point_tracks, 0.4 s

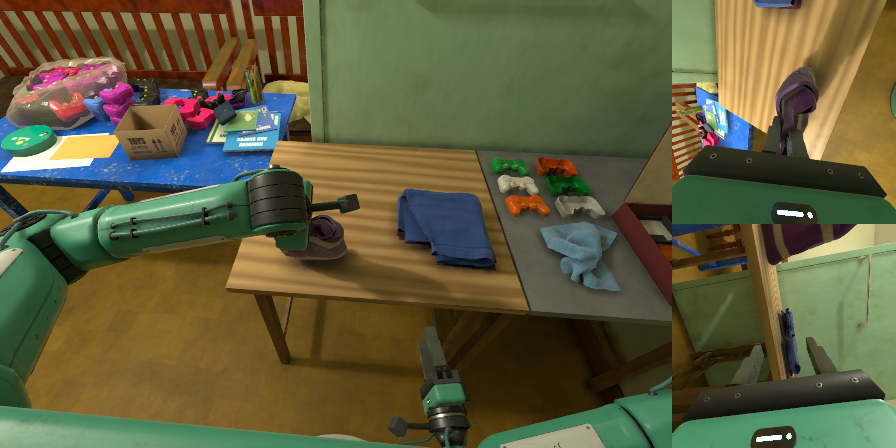R 182 234 632, -6 -75 66, -2 -66 -75, 64. L -60 -3 614, 7 12 99, -6 99 -11, 10. Base. Head 5 49. Camera 1438, 0 -66 -75
0: (443.5, 408.1, 0.553)
1: (422.3, 347.6, 0.663)
2: (430.3, 331.5, 0.601)
10: (291.3, 212.4, 0.495)
11: (303.3, 229.3, 0.613)
12: (304.5, 213.9, 0.616)
base: (0.000, 0.000, 0.000)
head: (0.081, 0.850)

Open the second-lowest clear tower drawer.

0: (443.5, 408.0, 0.553)
1: (422.3, 347.7, 0.664)
2: (430.3, 331.5, 0.601)
10: (288.2, 177.1, 0.481)
11: (300.2, 212.0, 0.591)
12: (301.5, 199.4, 0.599)
